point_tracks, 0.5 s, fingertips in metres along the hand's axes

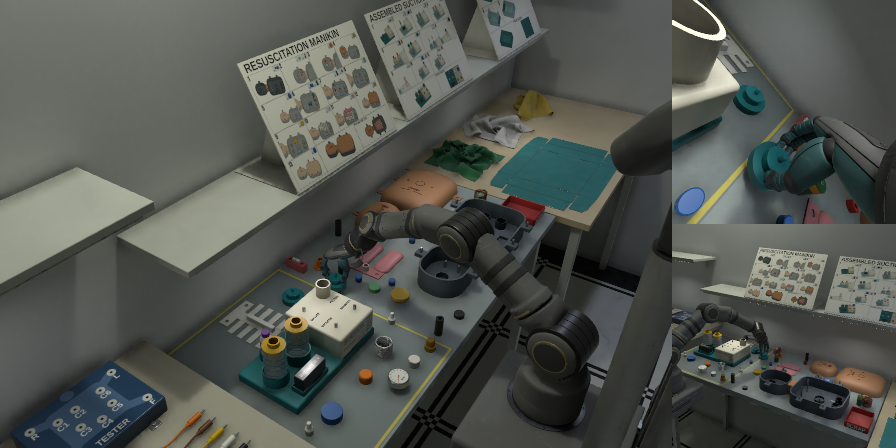R 0 140 1565, 1 83 55, -86 -28 42, 29, tips 13 19 104, 20 60 105, 5 60 105. Base. Camera 1018, 0 -84 -55
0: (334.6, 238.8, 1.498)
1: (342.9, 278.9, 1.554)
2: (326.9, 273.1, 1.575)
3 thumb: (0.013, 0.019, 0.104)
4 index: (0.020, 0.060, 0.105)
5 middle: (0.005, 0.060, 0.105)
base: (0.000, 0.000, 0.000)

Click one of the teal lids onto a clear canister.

0: (324.6, 212.8, 1.382)
1: (331.3, 256.3, 1.441)
2: (319.5, 252.2, 1.456)
3 thumb: (0.014, 0.037, 0.099)
4 index: (0.019, 0.051, 0.103)
5 middle: (0.005, 0.051, 0.102)
